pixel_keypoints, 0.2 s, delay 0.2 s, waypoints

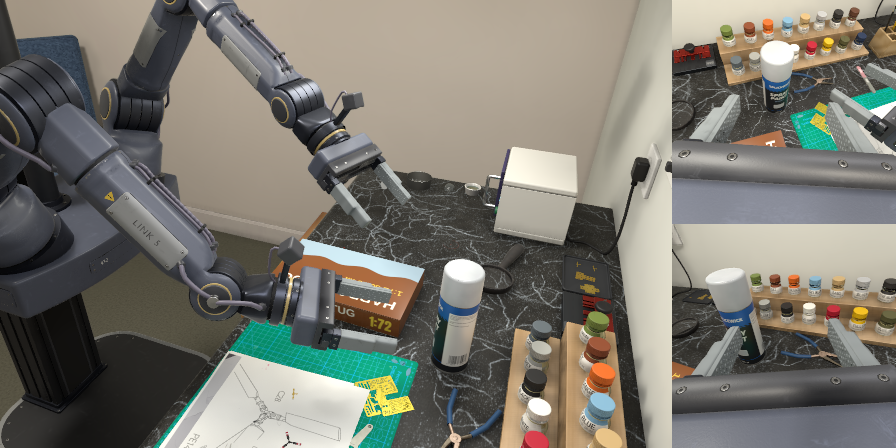R 65 128 716, 97 20 11, -1 52 -85, 90. L 73 -27 822, 61 77 -20, -68 37 -63, 90. Camera 637, 2 -86 -52

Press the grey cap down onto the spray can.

done
